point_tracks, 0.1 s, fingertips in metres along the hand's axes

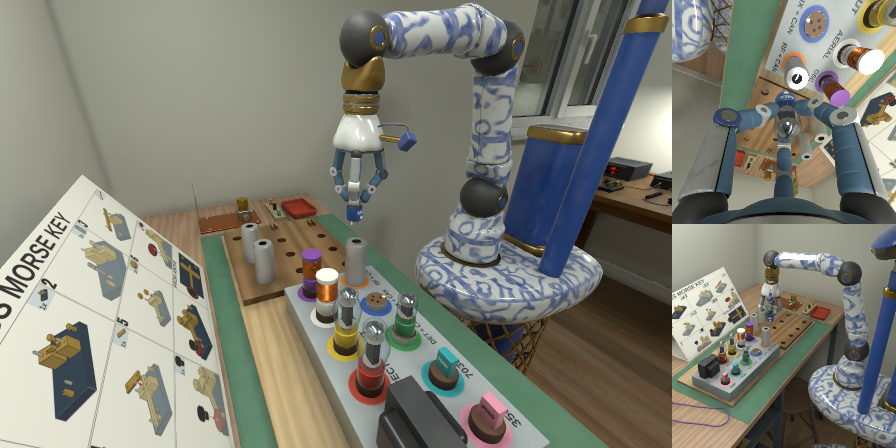R 38 -50 563, -1 89 46, -94 15 -31, 21, tips 0 -15 145, 18 11 145, -17 10 146. Base. Camera 434, 1 -90 -44
0: (358.8, 129.8, 0.508)
1: (365.7, 194.9, 0.570)
2: (345.3, 197.5, 0.557)
3 thumb: (0.000, -0.015, 0.145)
4 index: (0.018, 0.011, 0.145)
5 middle: (-0.017, 0.010, 0.146)
base: (0.000, 0.000, 0.000)

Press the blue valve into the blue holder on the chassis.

0: (369.0, 136.7, 0.475)
1: (375.0, 203.1, 0.544)
2: (353.9, 210.5, 0.514)
3 thumb: (0.000, 0.018, 0.122)
4 index: (-0.023, -0.013, 0.107)
5 middle: (0.025, -0.013, 0.107)
